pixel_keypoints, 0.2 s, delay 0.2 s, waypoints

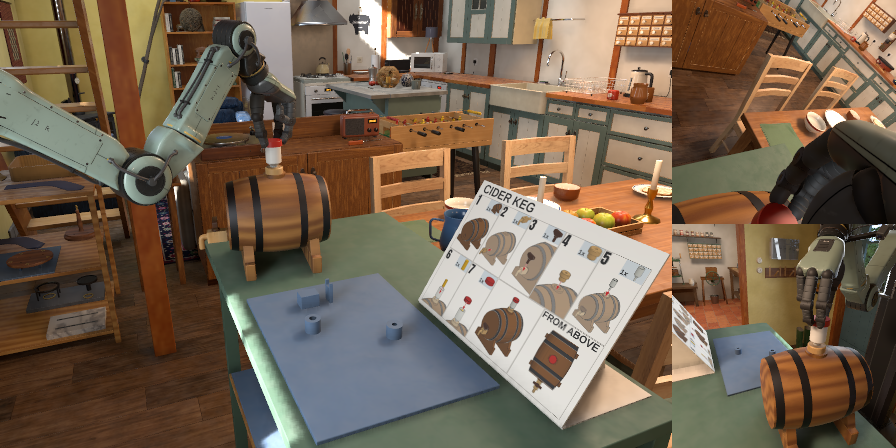R -154 -209 1229, 1 93 36, 55 -31 78, 37, tips 19 27 149, 31 84 150, 8 83 150, -13 52 68. Camera 569, -1 -93 -36

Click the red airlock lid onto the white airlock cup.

R433295500426375496444368503t500493500i500507500m500507500r500499502
